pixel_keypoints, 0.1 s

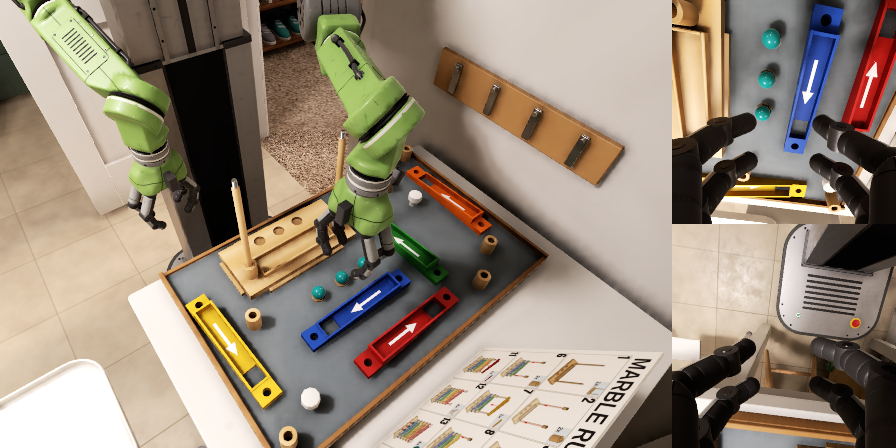R -330 -28 825, -13 59 80, 67 -54 51, 44, tips 18 -30 147, 18 30 147, -18 30 147, -18 -30 147. L 22 49 669, -14 69 71, 72 56 -41, 45, tips 18 30 147, 18 -30 147, -18 -31 147, -18 31 146. Base. Camera 1446, 6 -65 -76

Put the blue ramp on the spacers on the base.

R321414500319491498348464502t500500500i500500500m500500500r500500500 L527512523532603522504561530t500500500i500499500m500500500r500500500 B500500500
